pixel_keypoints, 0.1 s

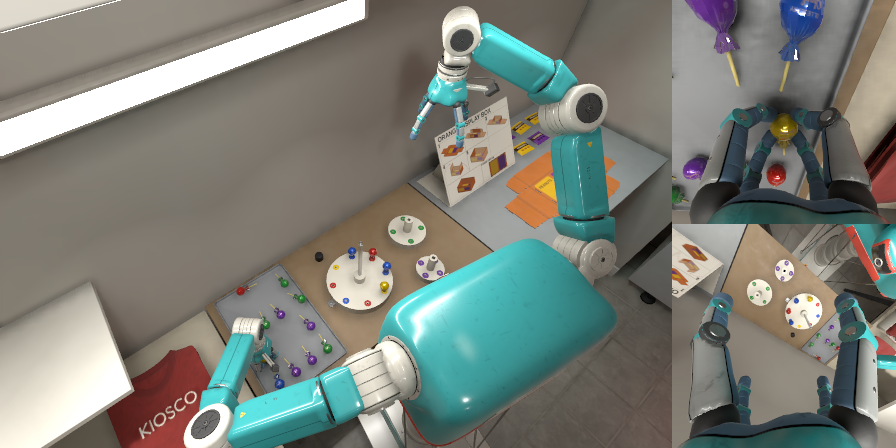R 243 -230 865, 3 62 78, -89 37 -26, 126, tips 0 -73 123, 72 0 123, 0 72 123, -72 0 123. L -223 410 1138, 3 61 79, -3 79 -61, 25, tips 0 19 123, 19 0 123, 0 -19 123, -19 0 123. Base. Camera 1163, -3 -62 -79

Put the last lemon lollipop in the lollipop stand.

R613281500 L419677500426704503428690495t500491495i486500493m500514493r514500493 B500500500
